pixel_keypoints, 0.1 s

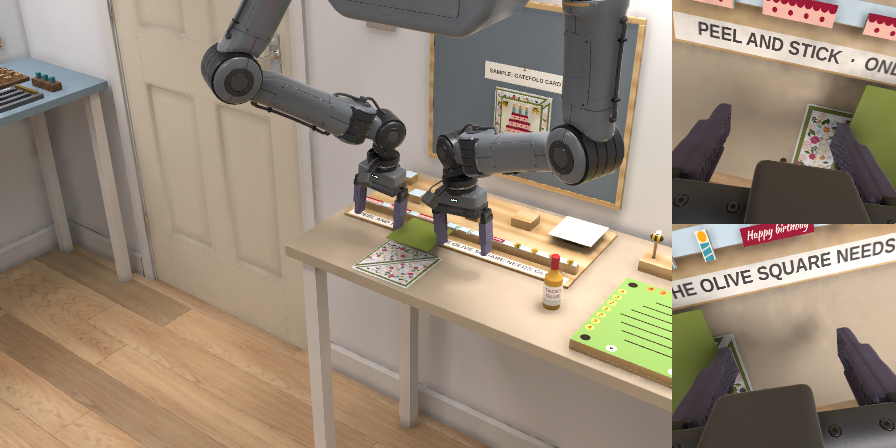R 262 39 1767, 12 89 43, 78 19 -60, 93. L 94 -20 1886, -4 84 54, 79 36 -51, 93. Base. Camera 963, -4 -87 -48

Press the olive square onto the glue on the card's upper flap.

R607467490586538492635556489 L529432490549519489505489491 B500500500
